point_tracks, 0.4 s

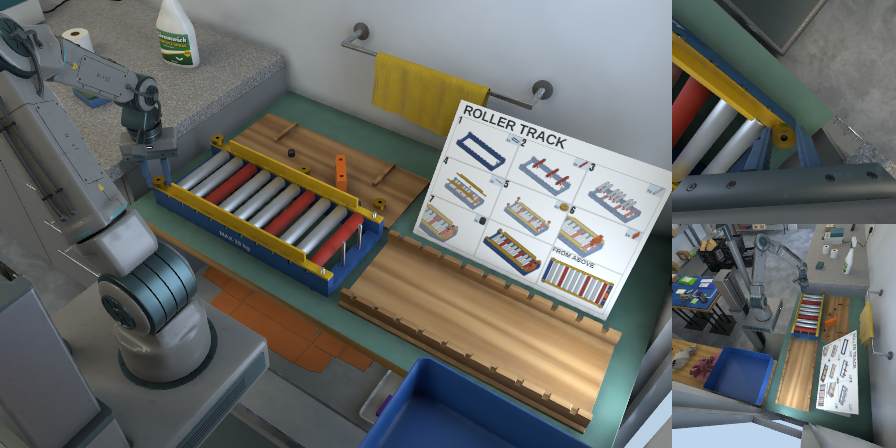R -392 -98 1279, -1 71 70, -98 14 -16, 28. Base. Camera 912, 1 -71 -70
0: (145.8, 134.2, 1.194)
1: (168.8, 177.3, 1.282)
2: (146.4, 180.0, 1.275)
base: (0.000, 0.000, 0.000)

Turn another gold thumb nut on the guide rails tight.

0: (145.7, 134.2, 1.194)
1: (162.2, 178.2, 1.280)
2: (152.9, 179.2, 1.277)
